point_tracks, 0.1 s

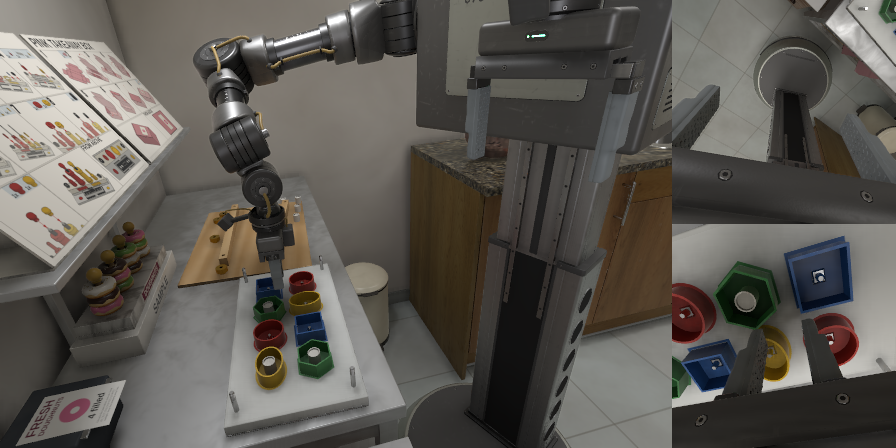R -120 112 750, 8 90 43, -15 -42 90, 33. L 193 -68 356, 8 90 44, -61 -30 73, 110. Base. Camera 506, -8 -90 -44
0: (268.0, 225.0, 0.698)
1: (277.3, 283.7, 0.726)
2: (277.3, 269.7, 0.774)
10: (552.2, 15.4, 0.303)
11: (471.8, 145.2, 0.403)
12: (606.7, 166.9, 0.308)
base: (0.000, 0.000, 0.000)

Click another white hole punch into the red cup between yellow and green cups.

0: (271.6, 212.4, 0.753)
1: (280.2, 267.3, 0.781)
2: (280.3, 255.1, 0.829)
10: (551.4, 15.5, 0.304)
11: (471.4, 145.2, 0.404)
12: (605.9, 166.6, 0.308)
